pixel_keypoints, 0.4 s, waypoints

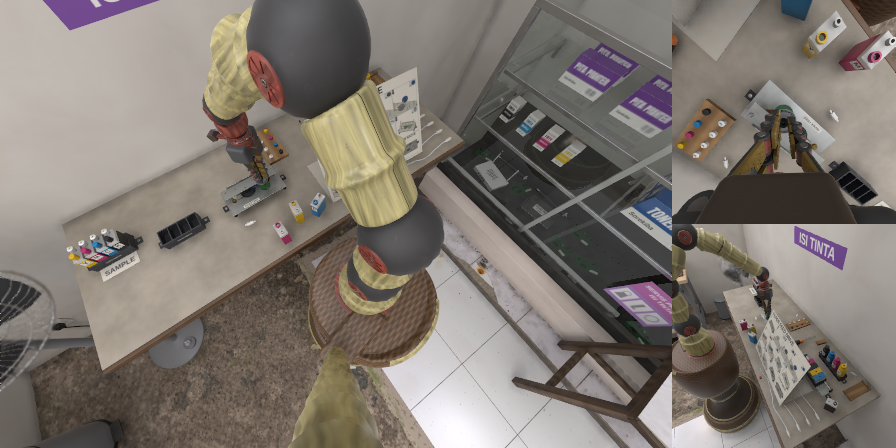R -249 -157 810, 1 39 92, -18 91 -38, 10. Base. Camera 1653, -1 -39 -92

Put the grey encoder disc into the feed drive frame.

R414399532427429525425437530 B500500500
